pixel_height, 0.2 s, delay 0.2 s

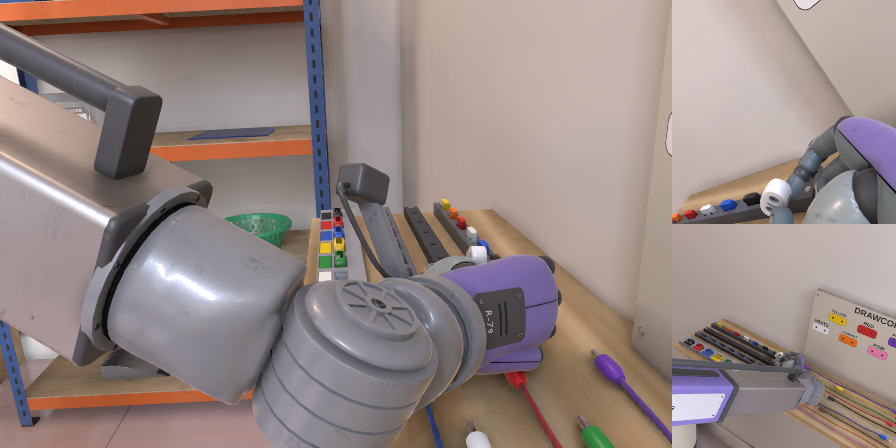R 105 163 405, -2 24 97, 100 1 1, 0, tips 18 36 104, 19 59 104, 7 32 70, -8 29 64, -17 32 56. Base. Camera 212, -1 28 96, 100 5 0

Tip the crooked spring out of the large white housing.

R473274047469500499500t500503499i501496497m500500500r499500498l501499501 B500500500
